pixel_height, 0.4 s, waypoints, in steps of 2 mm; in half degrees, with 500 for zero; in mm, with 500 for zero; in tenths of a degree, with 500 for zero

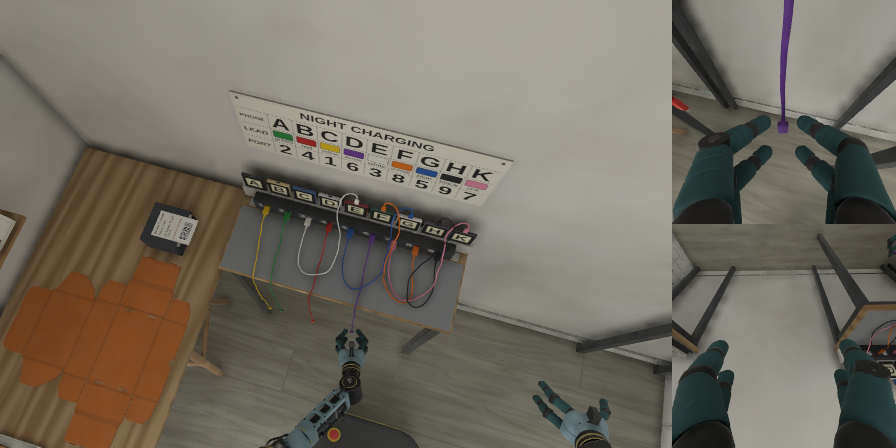R 509 1171 0, 16 82 55, -96 0 28, 112, tips 19 -66 131, 19 66 131, -19 66 131, -19 -66 131. L 48 1730 207, 4 62 78, 100 -1 -4, 26, tips 19 21 131, 19 -21 132, -19 -21 131, -19 21 131. Base. Camera 2227, 0 94 33, 100 0 0

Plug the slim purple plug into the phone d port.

R569401528500500500500t500500500i500500500m500500500r500500500 L350336245501500500500i500500500m500500500r500500500 B500500500
